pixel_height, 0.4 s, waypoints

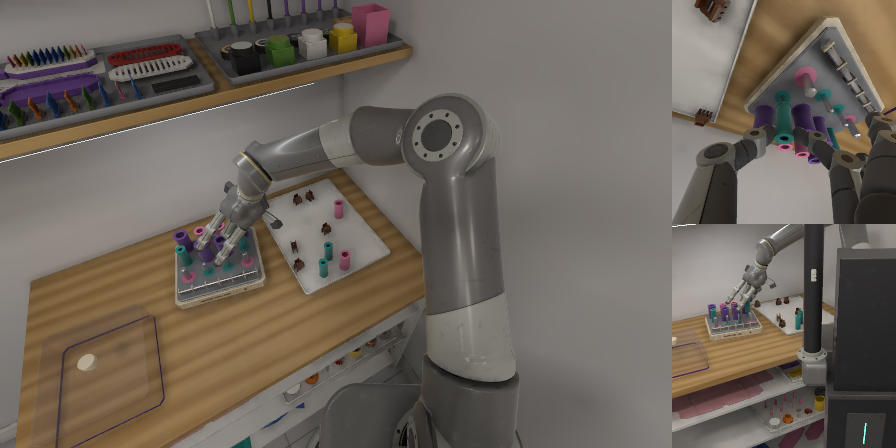R -271 652 553, -40 90 16, -49 -6 -87, 21, tips 0 -23 176, 30 110 168, 0 21 178, -30 111 167. Base. Camera 778, 0 75 66, 100 0 0

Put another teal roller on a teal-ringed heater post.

R240233099500500500485t500504499i500500500m500495498r500500500
